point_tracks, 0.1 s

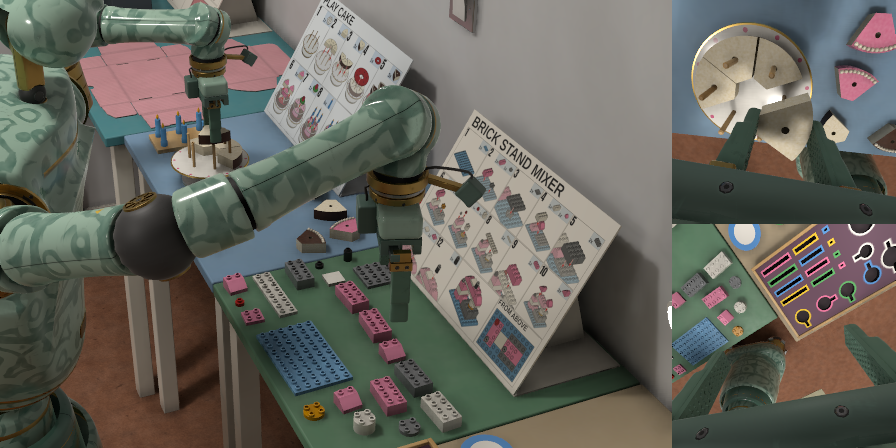R 68 69 1330, -1 86 51, 6 51 -86, 110. L -238 -180 2153, 0 86 51, 31 48 -82, 45. Base. Camera 1081, 1 -86 -51
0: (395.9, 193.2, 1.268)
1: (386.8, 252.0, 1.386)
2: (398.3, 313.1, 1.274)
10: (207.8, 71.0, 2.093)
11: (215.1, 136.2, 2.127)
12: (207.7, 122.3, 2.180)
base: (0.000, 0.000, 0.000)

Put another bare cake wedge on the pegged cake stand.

0: (396.1, 193.2, 1.268)
1: (386.9, 252.0, 1.386)
2: (398.5, 313.2, 1.274)
10: (208.2, 73.5, 2.095)
11: (215.2, 138.0, 2.131)
12: (208.3, 125.1, 2.180)
